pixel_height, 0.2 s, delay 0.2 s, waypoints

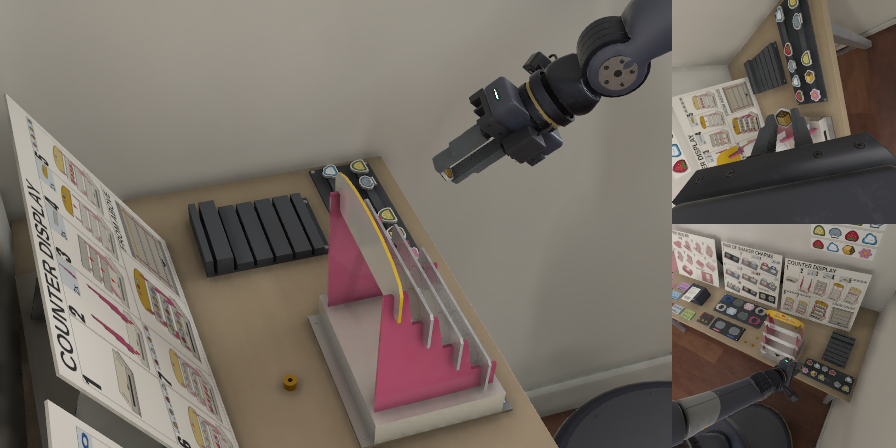R 155 634 859, -70 71 4, 70 67 24, 22. Base. Camera 788, 2 65 76, 100 -3 0

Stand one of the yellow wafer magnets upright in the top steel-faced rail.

R474202168489486530496 B500500500
